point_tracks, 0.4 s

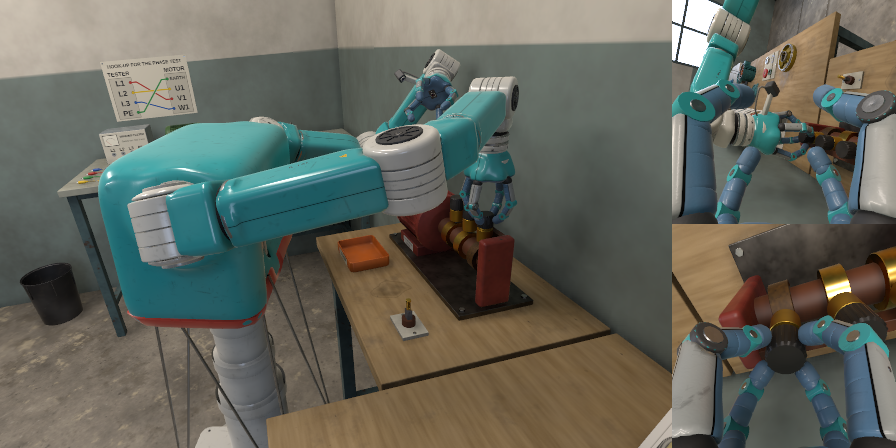R 284 -16 780, 9 91 40, 75 -33 57, 30, tips 0 -21 122, 23 0 122, 0 21 122, -20 0 122. L 198 -241 890, -30 69 -66, -80 19 57, 60, tips 0 37 123, 37 0 123, 0 -37 123, -37 0 123. Base. Camera 505, -8 -91 -40
0: (489.0, 151.9, 0.732)
1: (478.3, 218.6, 0.766)
2: (492.6, 210.3, 0.794)
3: (0.000, -0.021, 0.122)
4: (0.023, 0.000, 0.122)
5: (0.000, 0.021, 0.122)
6: (-0.020, 0.000, 0.122)
10: (435.0, 84.8, 0.969)
11: (410.1, 117.0, 0.912)
12: (444.5, 104.3, 0.867)
13: (0.000, 0.037, 0.123)
14: (0.037, 0.000, 0.123)
15: (0.000, -0.037, 0.123)
16: (-0.037, 0.000, 0.123)
base: (0.000, 0.000, 0.000)

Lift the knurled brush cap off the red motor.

0: (488.1, 149.5, 0.731)
1: (472.8, 214.9, 0.772)
2: (495.6, 209.5, 0.785)
5: (0.000, 0.022, 0.122)
6: (-0.022, 0.000, 0.122)
10: (435.0, 84.8, 0.969)
11: (410.1, 116.9, 0.912)
12: (444.5, 104.2, 0.867)
13: (0.000, 0.036, 0.123)
14: (0.037, 0.000, 0.124)
15: (0.000, -0.037, 0.124)
16: (-0.037, 0.000, 0.124)
